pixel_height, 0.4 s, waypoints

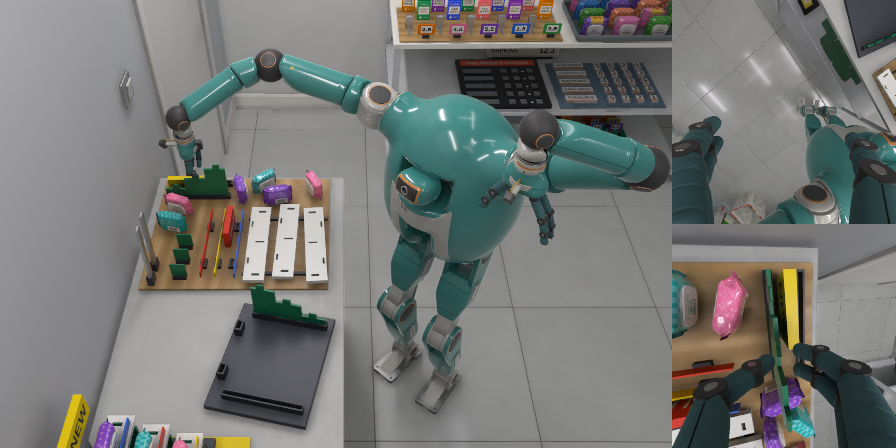R -459 1405 1572, 0 98 20, 1 -20 98, 18, tips 0 -18 145, 12 17 146, -12 17 147. L 360 1020 975, 0 100 0, -76 0 65, 126, tips 0 75 145, 12 -74 147, -12 -74 147. Base. Camera 1543, -1 73 69, 100 1 0

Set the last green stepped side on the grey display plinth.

R196178094500500500501t500500500i500500500m500500500 B500500500
